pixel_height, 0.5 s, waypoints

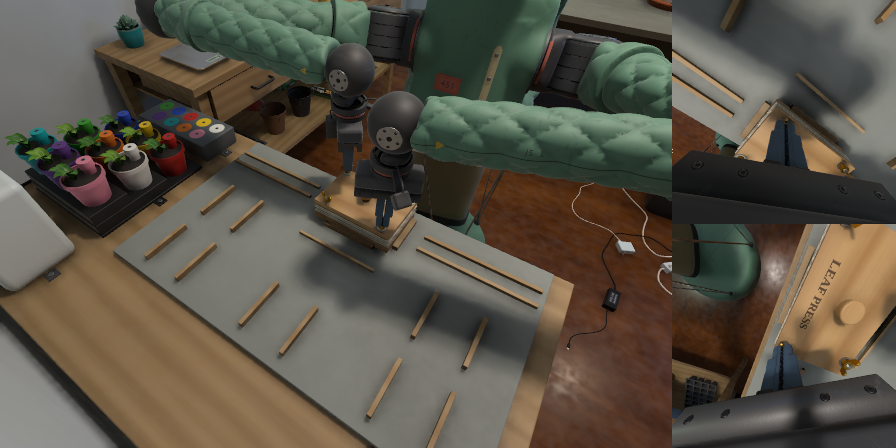R 24 507 619, 0 100 0, 3 0 -100, 2. L 87 507 456, 0 100 0, -99 0 15, 2. Camera 598, 0 75 66, 100 0 0

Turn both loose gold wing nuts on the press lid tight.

R346163091500453500534 L382218092500454500534
